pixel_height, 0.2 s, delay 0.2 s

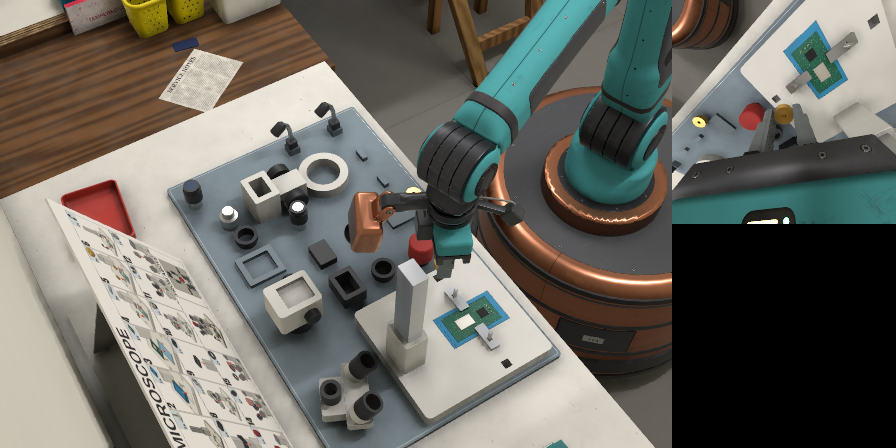R 137 1089 734, -1 100 0, 7 0 -100, 25. Camera 1183, -1 80 59, 100 2 0

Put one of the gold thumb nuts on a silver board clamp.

R455279078499487499475
